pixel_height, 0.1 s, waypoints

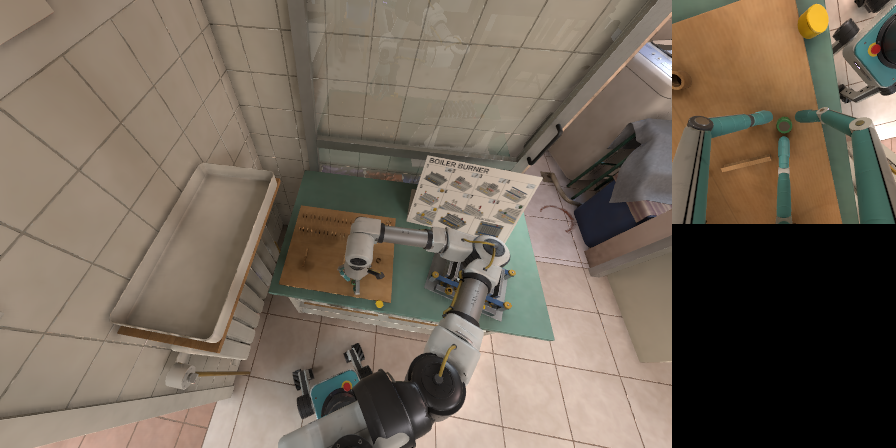R 67 954 297, 1 100 0, -82 0 -57, 33, tips 0 -23 199, 20 11 199, -20 11 199. Base. Camera 986, 0 86 50, 100 0 0

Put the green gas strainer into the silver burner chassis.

R353281030500500501499t500500500i500500500m500501500 B500500500
